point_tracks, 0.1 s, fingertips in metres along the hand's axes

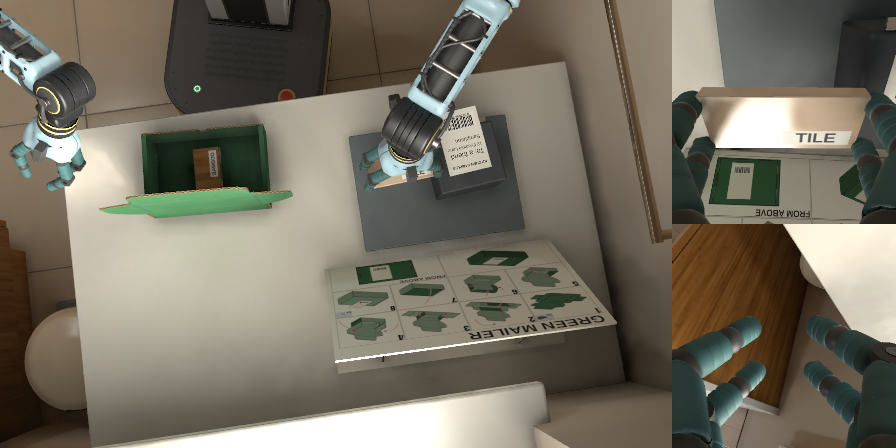R -503 -93 1241, -44 49 75, 86 48 19, 29, tips 18 -23 131, 19 23 131, -19 23 131, -19 -22 131. L 112 -94 1227, 2 19 98, 98 -20 2, 105, tips 19 60 132, 19 -61 132, -19 -60 132, -19 60 132. Base. Camera 2134, 0 -12 -99
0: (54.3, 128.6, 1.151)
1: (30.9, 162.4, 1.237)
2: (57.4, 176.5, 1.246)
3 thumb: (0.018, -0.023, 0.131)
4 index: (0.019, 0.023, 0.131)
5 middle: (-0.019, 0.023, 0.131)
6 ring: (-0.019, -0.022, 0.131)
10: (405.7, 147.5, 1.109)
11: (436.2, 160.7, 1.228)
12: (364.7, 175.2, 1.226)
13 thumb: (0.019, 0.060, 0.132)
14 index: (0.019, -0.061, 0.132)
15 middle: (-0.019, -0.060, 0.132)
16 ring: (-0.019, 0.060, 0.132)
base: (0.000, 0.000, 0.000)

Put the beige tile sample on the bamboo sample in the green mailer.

0: (54.2, 128.4, 1.151)
1: (31.0, 162.3, 1.237)
2: (57.3, 176.2, 1.246)
4 index: (0.019, 0.022, 0.131)
5 middle: (-0.019, 0.023, 0.132)
10: (365.2, 134.6, 1.111)
11: (393.9, 147.5, 1.231)
12: (331.3, 160.5, 1.228)
13 thumb: (0.019, 0.041, 0.134)
14 index: (0.019, -0.030, 0.134)
15 middle: (-0.019, -0.029, 0.134)
16 ring: (-0.019, 0.029, 0.134)
